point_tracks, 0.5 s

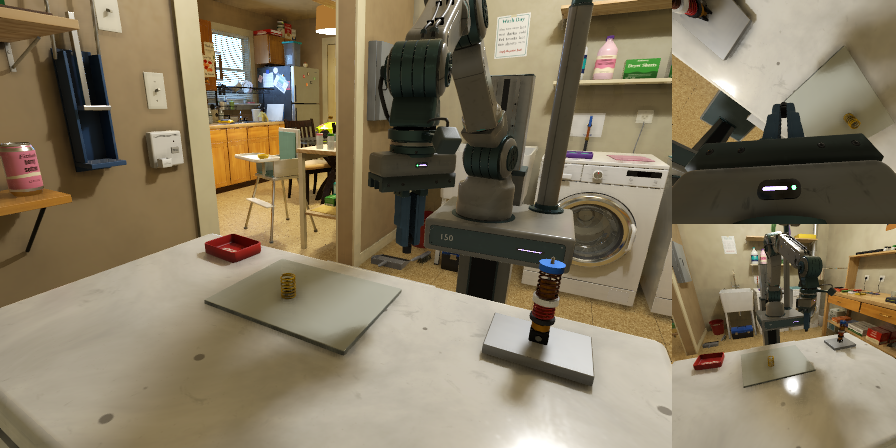R 104 18 547, 0 95 30, -95 10 -30, 8. Camera 307, 0 -95 -30
0: (412.0, 151.6, 0.511)
1: (415.4, 234.2, 0.551)
2: (398.3, 236.2, 0.543)

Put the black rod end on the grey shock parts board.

0: (377.3, 200.8, 0.557)
1: (381.0, 274.8, 0.593)
2: (368.3, 274.3, 0.595)
